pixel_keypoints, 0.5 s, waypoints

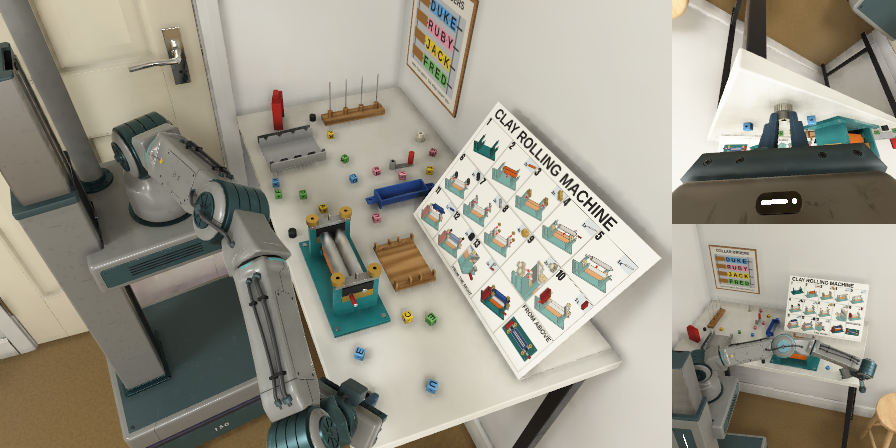R 47 277 805, 39 7 92, -84 -39 38, 15. Camera 796, 0 -70 -72

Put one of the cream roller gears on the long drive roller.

R502710476535693483525683476
